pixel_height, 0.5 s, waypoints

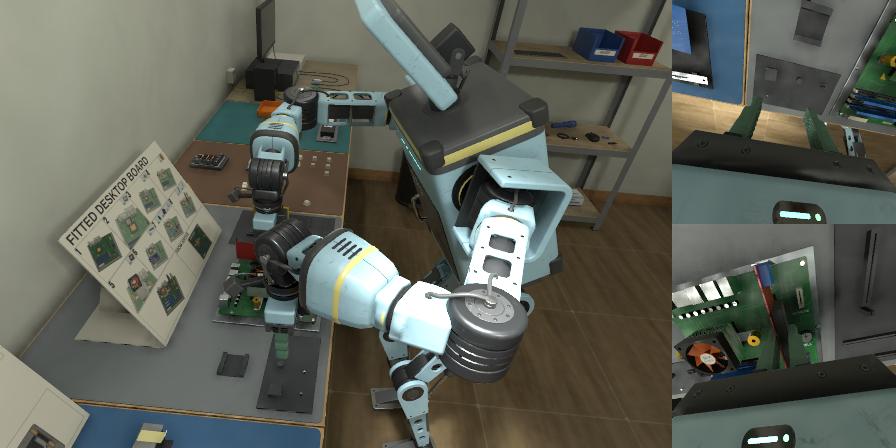R -122 693 877, 0 100 0, 7 0 100, 13. L -49 636 546, 1 100 -1, 7 1 100, 59. Base. Camera 764, 4 57 82, 100 -7 0

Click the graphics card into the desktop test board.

R268250061500500500488 L285336128 B500500500
